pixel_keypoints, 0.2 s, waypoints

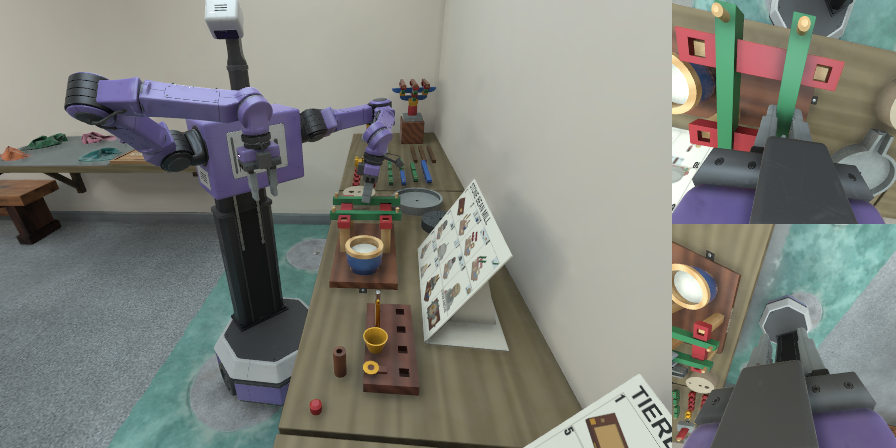R -184 -81 909, 5 88 47, -87 27 -42, 39. L 103 -90 1200, -14 89 44, 11 -43 90, 22. Base. Camera 1434, -4 -88 -47

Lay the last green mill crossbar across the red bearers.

R421384500439448500417456500 L536415505529463497529465513 B500500500
